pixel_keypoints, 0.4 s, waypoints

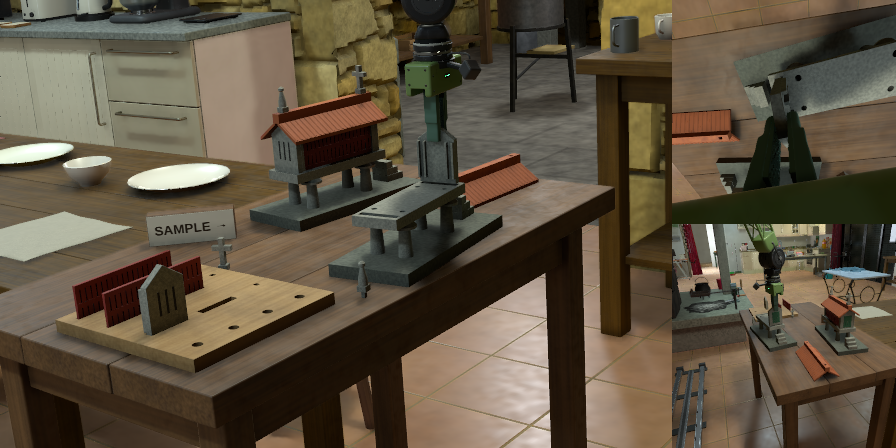R 168 -135 1858, 7 96 28, -54 28 -79, 10. Base. Camera 548, -8 -96 -28

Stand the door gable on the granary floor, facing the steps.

R596274501603380499597384503 B500500500
